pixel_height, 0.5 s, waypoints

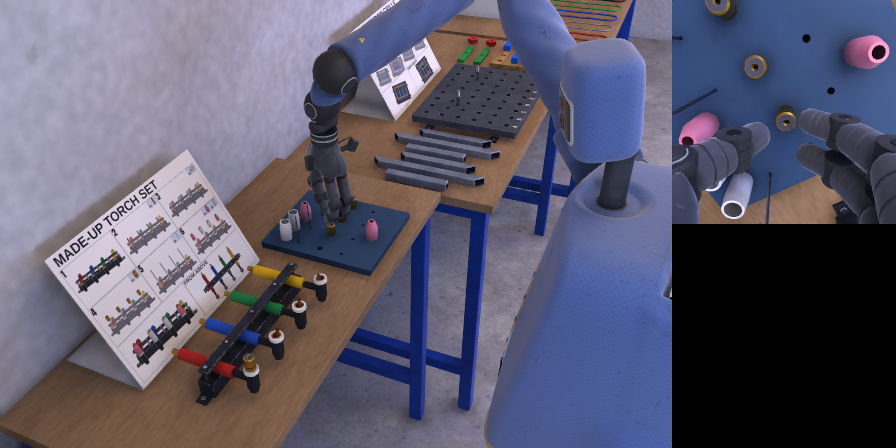R -63 927 1365, 0 100 1, 53 0 -85, 22, tips 0 -23 177, 15 21 178, -15 21 178. Base. Camera 998, -3 58 81, 100 5 0

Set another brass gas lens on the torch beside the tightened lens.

R329223027500500500501t500500500i500500500m500500500
